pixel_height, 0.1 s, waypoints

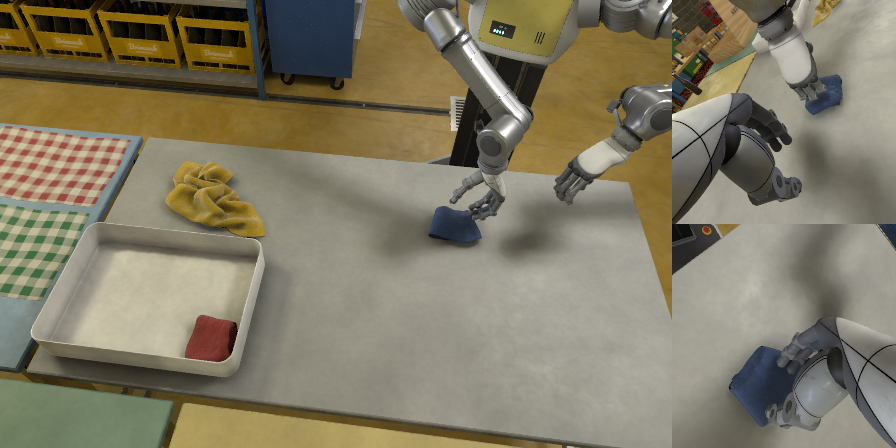R 332 967 830, -56 83 -2, 83 56 -2, 50, tips 13 18 134, 25 84 135, 7 84 135, -11 84 131. L 570 890 811, 0 100 1, 90 0 44, 44, tips 14 -21 134, 25 -81 135, 7 -81 135, -11 -82 131. Base. Camera 1065, 1 79 62, 100 -1 0

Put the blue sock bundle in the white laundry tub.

R448199106498510453500t500499500i500500500m500500500r500499500 L571188175499500500501t500501500i500500500m500500500 B500500500
